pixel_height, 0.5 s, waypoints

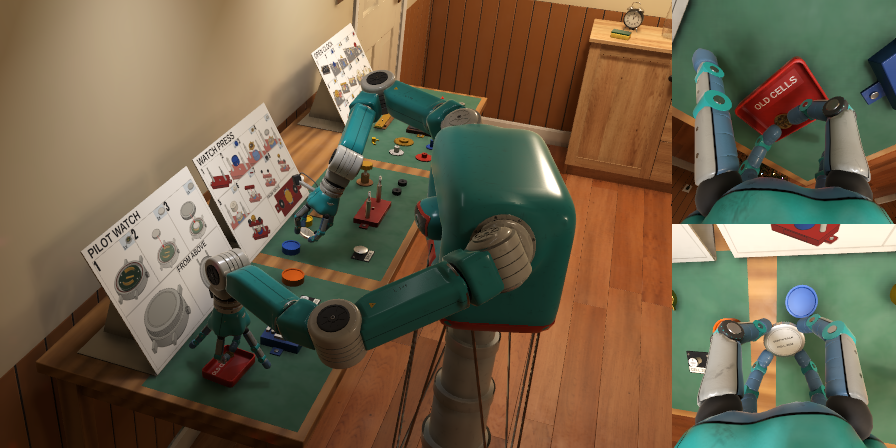R -17 1027 1744, -40 92 -1, 83 36 43, 41, tips 0 -27 124, 28 0 124, 0 28 123, -27 0 123. L -163 1070 1295, 0 100 0, 32 0 95, 15, tips 0 14 111, 84 0 118, 0 -14 112, -84 0 118. Base. Camera 1108, 3 50 87, 100 -5 0

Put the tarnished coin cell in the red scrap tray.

R307230081500500500485t500506498i494500498m500492497r505500499 L227365008500500500486t500496497i502500499m500506497r498500499 B500500500
